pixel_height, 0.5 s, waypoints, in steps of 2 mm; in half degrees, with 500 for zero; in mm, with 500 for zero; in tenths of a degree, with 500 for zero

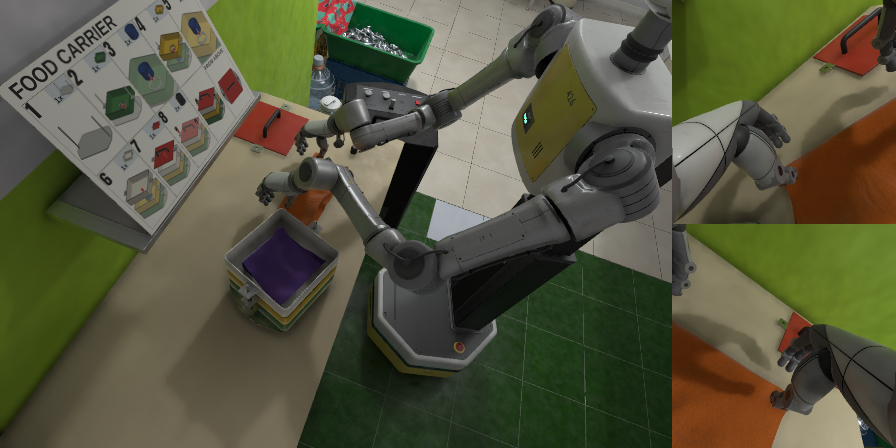R 47 949 887, -1 100 0, -92 -1 40, 40, tips 14 23 134, 25 79 135, 7 79 135, -11 79 131. L -39 949 689, -1 100 0, 92 1 -40, 40, tips 14 -23 134, 25 -78 135, 7 -79 135, -11 -79 131. Base. Camera 1817, 11 83 54, 99 -14 0

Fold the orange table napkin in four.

R309159418500500499500t500500500i500500500m500500500r500500500 L278205418501499500499t500500500i500500500m500501500r500501500 B500500500
